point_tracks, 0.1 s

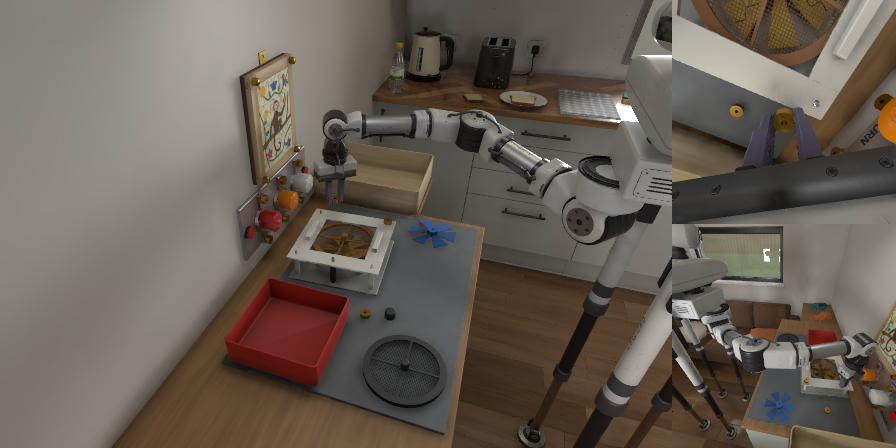R -3 -76 1284, 0 82 58, -93 20 -29, 22. Base. Camera 798, 0 -82 -57
0: (334.0, 159.7, 1.215)
1: (340.7, 195.5, 1.290)
2: (327.1, 198.2, 1.278)
base: (0.000, 0.000, 0.000)

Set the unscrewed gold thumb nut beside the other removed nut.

0: (356.6, 158.8, 1.228)
1: (359.1, 195.5, 1.298)
2: (352.4, 196.0, 1.296)
